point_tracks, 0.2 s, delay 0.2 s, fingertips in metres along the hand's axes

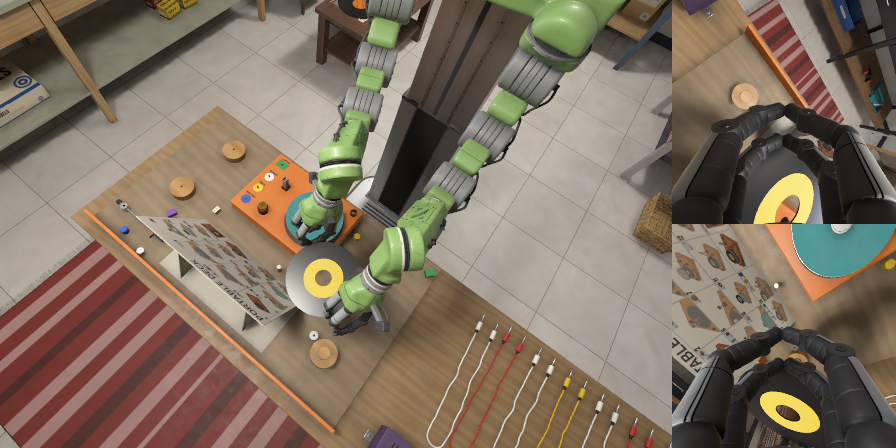R -63 27 872, -28 54 79, 91 -12 41, 0, tips 19 -8 146, 18 5 146, -18 6 146, -18 -7 146. L 3 215 782, -46 68 57, -83 -10 -55, 0, tips 18 7 146, 18 -6 146, -18 -8 147, -18 5 146. Base. Camera 1114, 10 -43 -90
0: (321.7, 205.3, 0.777)
1: (305.2, 234.7, 0.868)
2: (313.0, 233.6, 0.876)
3 thumb: (0.019, -0.008, 0.146)
4 index: (0.018, 0.005, 0.146)
5 middle: (-0.018, 0.006, 0.146)
6 ring: (-0.018, -0.007, 0.146)
10: (364.5, 290.5, 0.713)
11: (332.6, 322.5, 0.776)
12: (340.2, 321.9, 0.787)
13 thumb: (0.018, 0.007, 0.146)
14 index: (0.018, -0.006, 0.146)
15 middle: (-0.018, -0.008, 0.147)
16 ring: (-0.018, 0.005, 0.146)
base: (0.000, 0.000, 0.000)

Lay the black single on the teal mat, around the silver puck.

0: (319.1, 175.1, 0.808)
1: (303.8, 206.5, 0.899)
2: (311.2, 205.6, 0.907)
3 thumb: (0.019, -0.005, 0.145)
4 index: (0.018, 0.002, 0.145)
5 middle: (-0.018, 0.003, 0.144)
6 ring: (-0.018, -0.003, 0.145)
10: (359.5, 251.7, 0.747)
11: (329.9, 285.4, 0.811)
12: (337.4, 285.2, 0.822)
13 thumb: (0.018, 0.004, 0.145)
14 index: (0.018, -0.002, 0.144)
15 middle: (-0.018, -0.002, 0.144)
16 ring: (-0.018, 0.002, 0.145)
